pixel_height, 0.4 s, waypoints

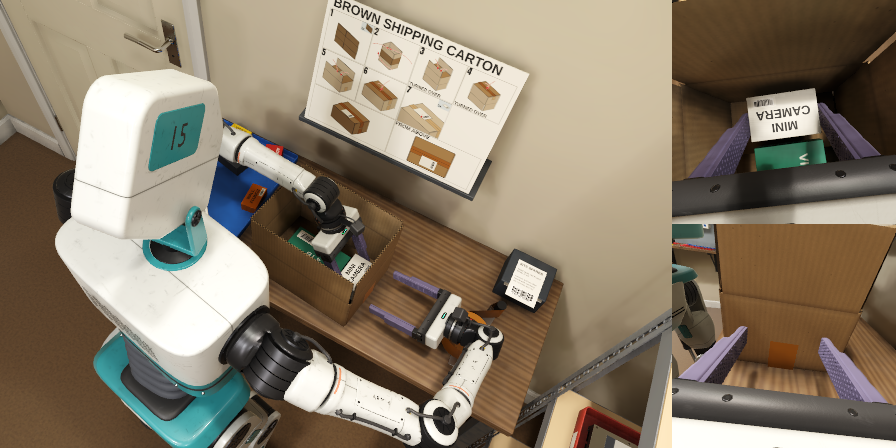R 232 1202 569, -80 24 55, 56 0 83, 100. L 153 1202 621, 37 90 -25, -55 0 -83, 89. Base. Camera 1293, 8 84 53, 100 -9 0

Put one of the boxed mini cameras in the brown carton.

R386292091500500501500 L351278054500500500490 B500500500
